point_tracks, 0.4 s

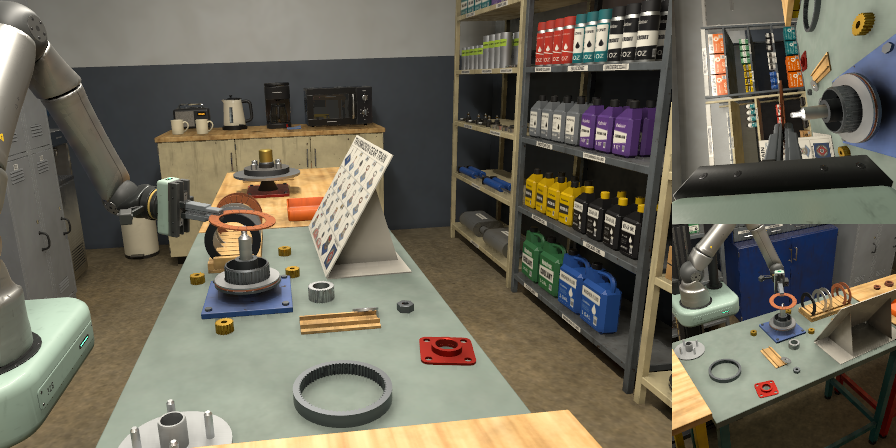R -237 -18 1065, 95 17 -28, -8 95 30, 2. Base. Camera 1247, -3 -96 -26
0: (162.6, 204.1, 1.098)
1: (214.9, 208.3, 1.062)
2: (214.7, 219.1, 1.068)
base: (0.000, 0.000, 0.000)

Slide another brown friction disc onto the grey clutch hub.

0: (166.7, 232.6, 1.116)
1: (218.3, 238.1, 1.079)
2: (218.1, 247.6, 1.085)
